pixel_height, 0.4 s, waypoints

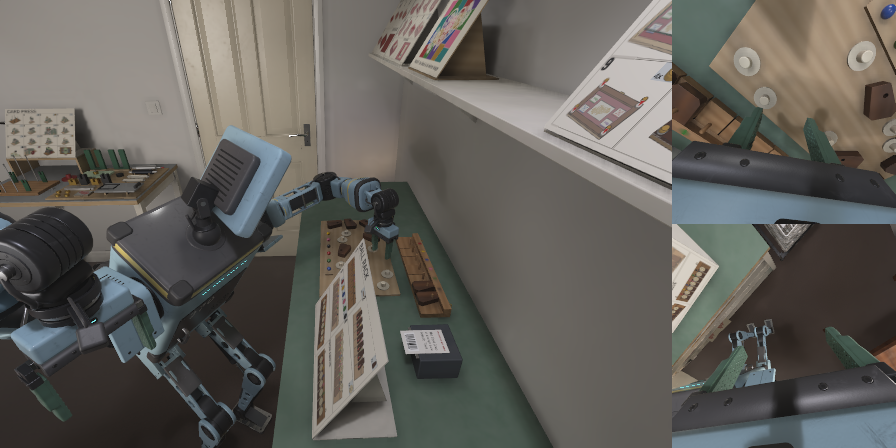R -318 408 292, 0 100 0, -47 0 -88, 110. L 163 696 990, 1 100 1, -58 0 81, 58. Base. Camera 793, 0 51 86, 100 0 0

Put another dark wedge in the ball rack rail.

R108371385500500500500 L345244066500453501500 B500500500
